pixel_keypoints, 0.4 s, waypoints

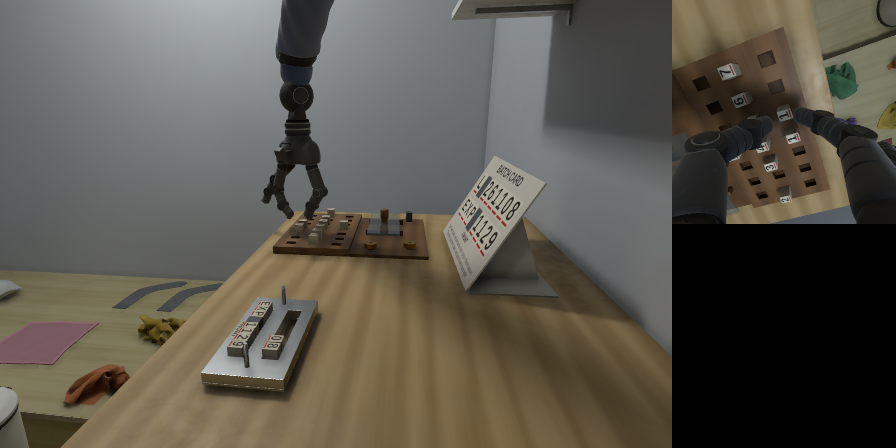R -87 -35 1035, 1 96 27, -86 -13 50, 71, tips 0 -24 176, 15 21 178, -15 118 160. Base. Camera 1122, -1 -96 -27

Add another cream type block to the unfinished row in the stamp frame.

R462406504480483503448476506t500500500i500500500m500500500 B500500500
